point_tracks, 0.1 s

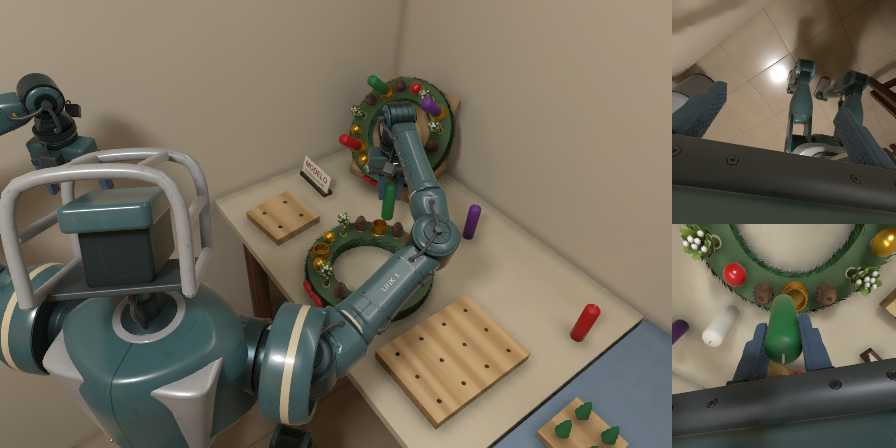R 128 -71 1184, -2 74 68, -100 -2 -1, 29. L -502 -64 977, -2 73 68, 98 14 -12, 110. Base. Camera 1716, 2 -73 -68
0: (393.4, 151.2, 1.103)
1: (398.8, 193.3, 1.184)
2: (378.2, 193.0, 1.184)
10: (58.7, 139.2, 0.895)
11: (111.2, 195.1, 0.969)
12: (50.6, 186.2, 0.985)
base: (0.000, 0.000, 0.000)

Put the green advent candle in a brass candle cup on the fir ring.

0: (386.2, 155.8, 1.121)
1: (391.3, 196.9, 1.202)
2: (372.2, 196.6, 1.202)
10: (58.8, 139.1, 0.895)
11: (111.3, 195.0, 0.969)
12: (50.6, 186.1, 0.985)
